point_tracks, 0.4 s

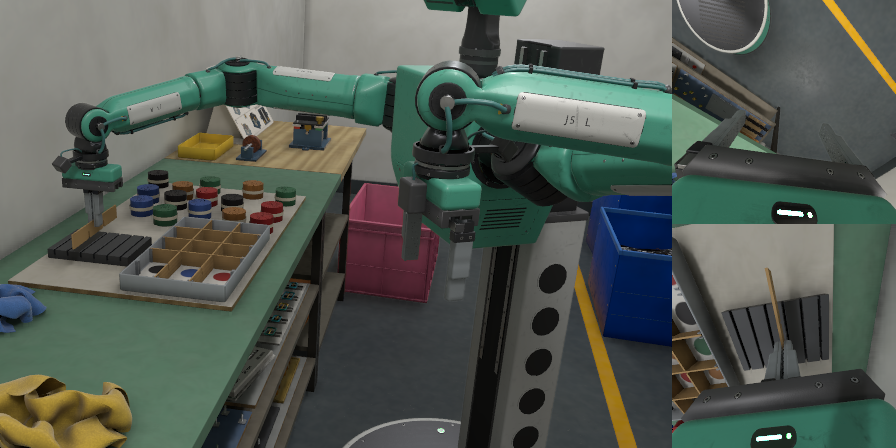R -509 -8 1463, -5 94 34, -99 -10 11, 2. L 115 54 835, -5 94 34, 32 34 -89, 110. Base. Camera 594, 5 -94 -34
0: (90.6, 164.1, 1.422)
1: (99.3, 219.6, 1.462)
2: (89.4, 218.6, 1.464)
10: (440.2, 171.8, 0.795)
11: (455.6, 290.5, 0.778)
12: (408.1, 247.9, 0.893)
base: (0.000, 0.000, 0.000)

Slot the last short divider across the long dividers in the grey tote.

0: (106.3, 156.8, 1.393)
1: (114.5, 213.2, 1.434)
2: (104.5, 213.1, 1.432)
10: (440.5, 171.8, 0.795)
11: (455.9, 290.5, 0.778)
12: (408.3, 248.0, 0.893)
